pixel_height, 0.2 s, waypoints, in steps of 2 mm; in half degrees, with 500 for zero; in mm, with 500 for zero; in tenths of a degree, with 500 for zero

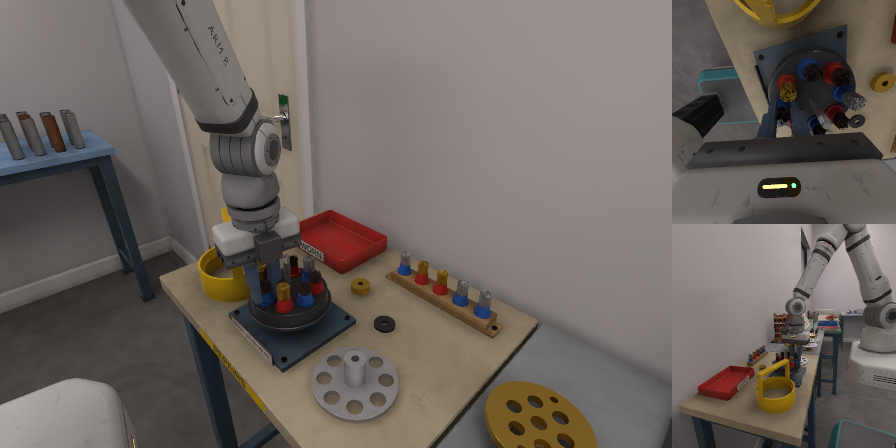R -111 357 453, 1 100 0, 84 -1 55, 19. Base. Camera 1243, -1 47 88, 100 1 0

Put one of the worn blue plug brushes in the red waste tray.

R262276456500500500494 B500500500
